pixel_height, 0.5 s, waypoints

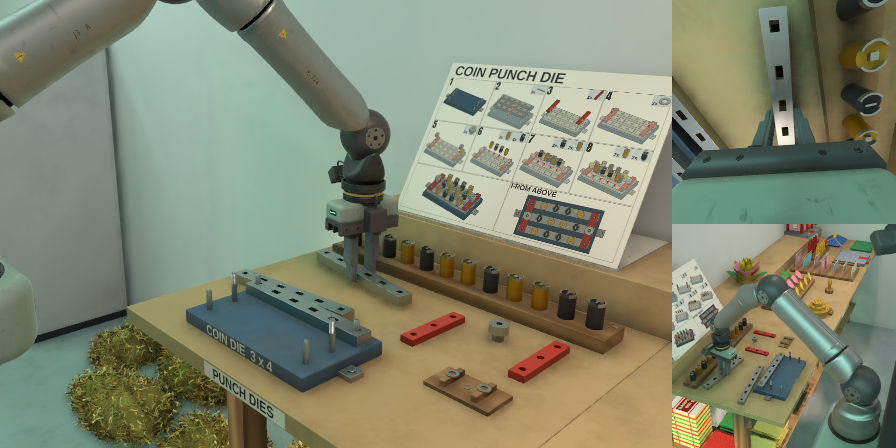R 46 386 997, -1 100 0, 84 1 55, 26. Base. Camera 405, 0 29 96, 100 -1 0

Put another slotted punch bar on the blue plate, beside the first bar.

R316253089501488499474 B500500500
